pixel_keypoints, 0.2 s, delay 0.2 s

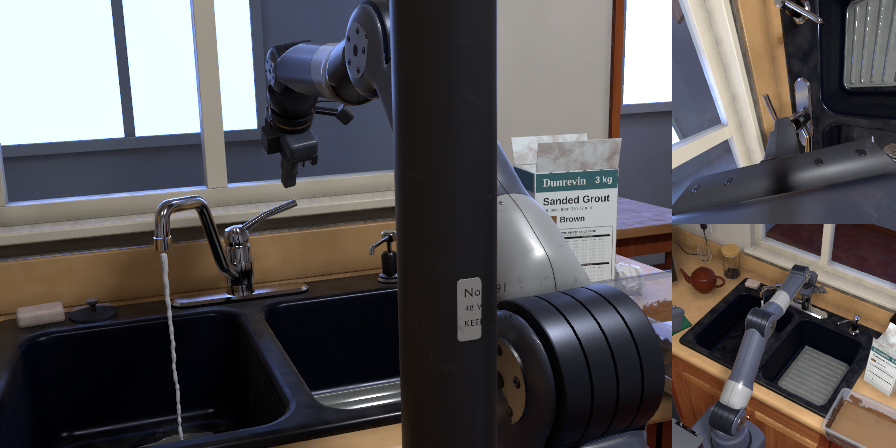R -79 -76 1236, -8 68 73, 41 69 -60, 0. Camera 1323, -4 -98 -21

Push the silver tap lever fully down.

R458371551447432553450446555
